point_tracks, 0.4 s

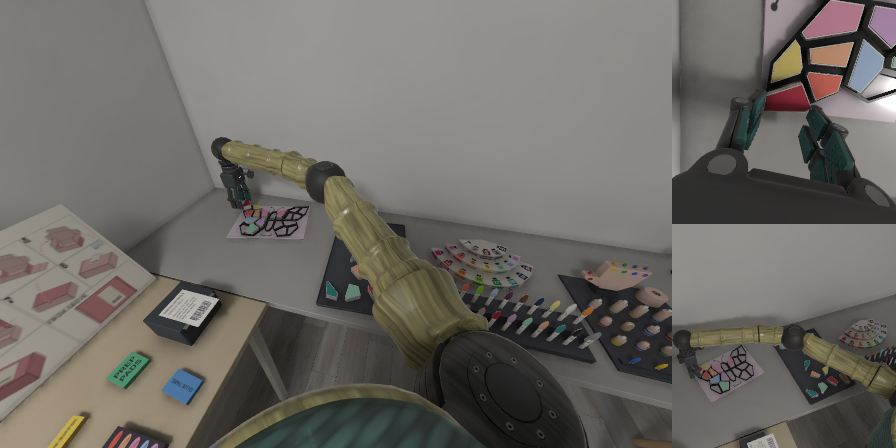R -417 -100 986, 1 78 63, -20 61 -76, 54. Base. Head -39 39. Camera 1390, 0 -78 -62
0: (232.1, 175.3, 0.910)
1: (244.5, 195.8, 1.014)
2: (235.7, 204.9, 0.957)
base: (0.000, 0.000, 0.000)
head: (-0.672, 0.674)

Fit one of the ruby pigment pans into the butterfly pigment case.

0: (232.1, 176.1, 0.913)
1: (243.9, 197.0, 1.012)
2: (236.3, 204.9, 0.963)
head: (-0.671, 0.674)
